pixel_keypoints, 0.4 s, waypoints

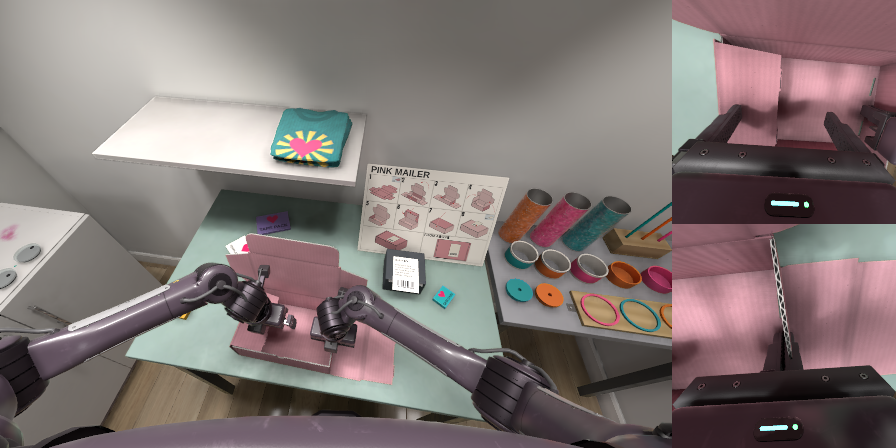R -5 327 789, 0 59 81, 98 15 -11, 3. L -170 253 749, 4 48 88, 98 15 -13, 110. Base. Camera 836, 0 -62 -78

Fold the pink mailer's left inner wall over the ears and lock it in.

R498659514495675512500677513 L428647544458653557416638542 B500500500
